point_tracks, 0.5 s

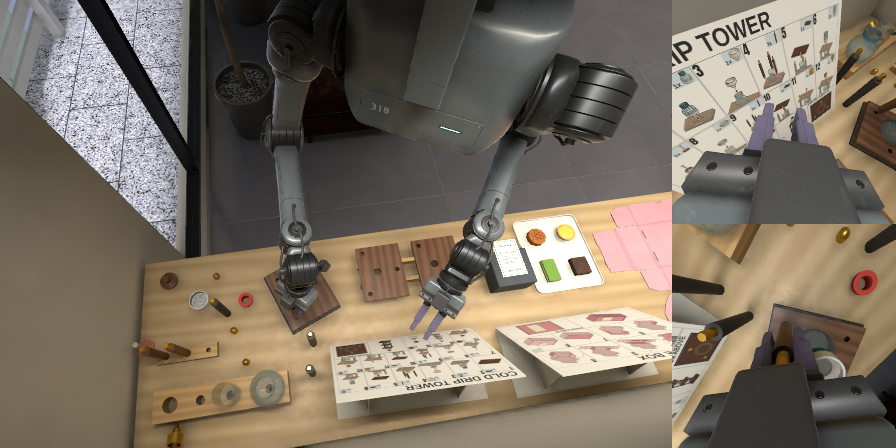R -114 226 1023, -17 60 78, -81 -54 24, 25. L 205 253 917, -46 85 25, -80 -52 30, 26. Base. Camera 1164, 0 -43 -90
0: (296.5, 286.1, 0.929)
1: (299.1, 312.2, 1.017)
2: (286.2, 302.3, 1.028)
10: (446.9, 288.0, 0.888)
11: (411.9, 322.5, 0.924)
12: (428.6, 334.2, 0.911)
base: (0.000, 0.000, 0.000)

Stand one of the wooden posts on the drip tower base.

0: (297.0, 288.3, 0.945)
1: (297.5, 312.2, 1.035)
2: (288.8, 305.5, 1.043)
10: (446.8, 287.9, 0.888)
11: (411.8, 322.5, 0.924)
12: (428.5, 334.1, 0.911)
